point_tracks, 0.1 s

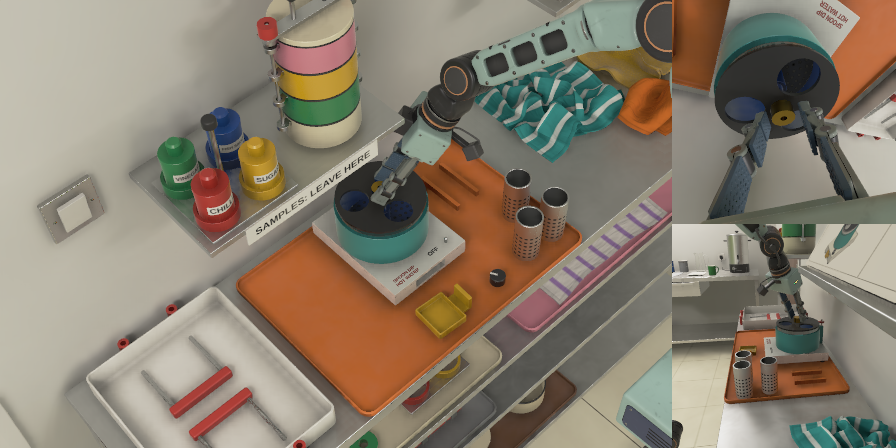R 83 -70 1716, -42 55 72, -13 75 -65, 40. Base. Camera 1474, -7 -62 -78
0: (417.2, 139.3, 1.630)
1: (385.2, 169.5, 1.736)
2: (381.6, 195.0, 1.697)
base: (0.000, 0.000, 0.000)

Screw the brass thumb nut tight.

0: (413.4, 130.0, 1.641)
1: (377.0, 168.0, 1.736)
2: (388.6, 193.5, 1.700)
